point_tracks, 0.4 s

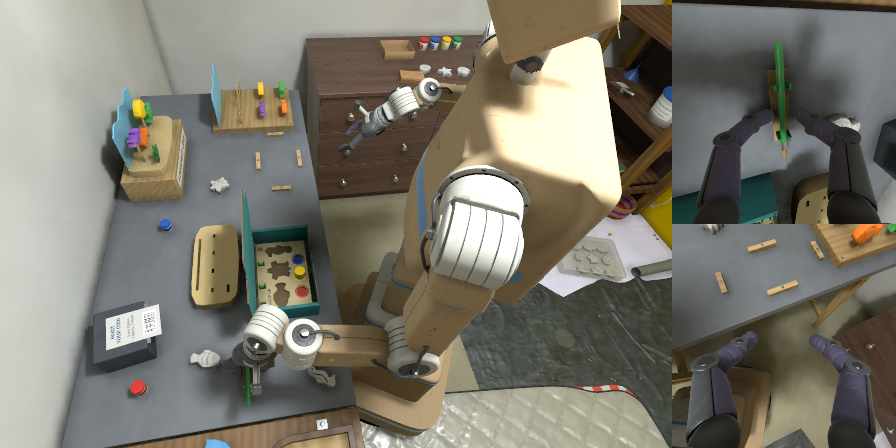R 31 -266 1203, -67 30 68, 27 -76 59, 60, tips 0 -39 146, 0 38 147. L -203 334 859, -32 61 73, -93 -6 -35, 24, tips 0 21 146, 0 -20 147. Base. Camera 926, 7 -60 -80
0: (372.4, 121.8, 1.121)
1: (341.5, 147.8, 1.179)
2: (347.8, 132.1, 1.227)
3: (0.000, -0.039, 0.146)
4: (0.000, 0.038, 0.147)
10: (254.9, 350.1, 0.772)
11: (236.4, 369.6, 0.851)
12: (256.1, 368.2, 0.867)
13: (0.000, 0.021, 0.146)
14: (0.000, -0.020, 0.147)
base: (0.000, 0.000, 0.000)

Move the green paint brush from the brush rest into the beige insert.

10: (254.9, 350.9, 0.774)
11: (238.6, 370.1, 0.856)
12: (253.9, 368.9, 0.868)
13: (0.000, 0.016, 0.146)
14: (0.000, -0.014, 0.147)
